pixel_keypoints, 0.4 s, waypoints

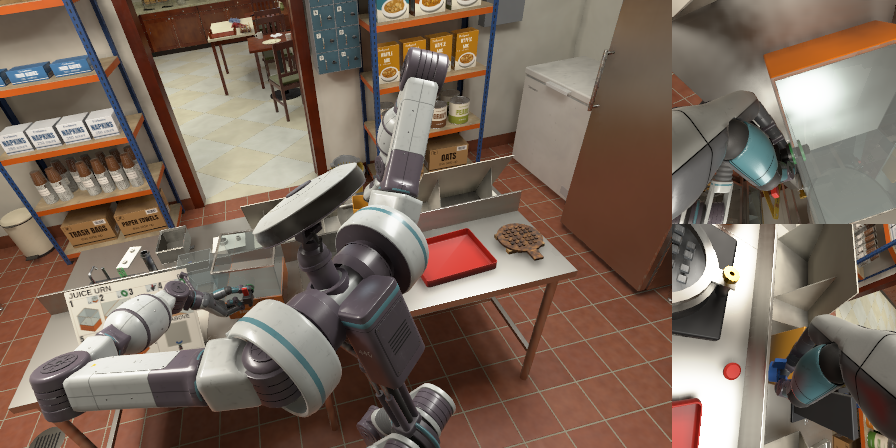R 202 -70 1692, 49 55 67, -84 9 54, 0, tips 21 47 152, 25 69 154, 9 55 80. L -317 252 1445, 92 -31 24, -12 -81 -57, 9, tips 22 -37 153, 24 -77 154, 9 -56 79. Base. Camera 1191, -11 -79 -61

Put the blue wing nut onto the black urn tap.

R499432480517463470512465470t501506498i501494498m500500500 L378621500410600502412605498t503478493i504524491m500500500 B500500500
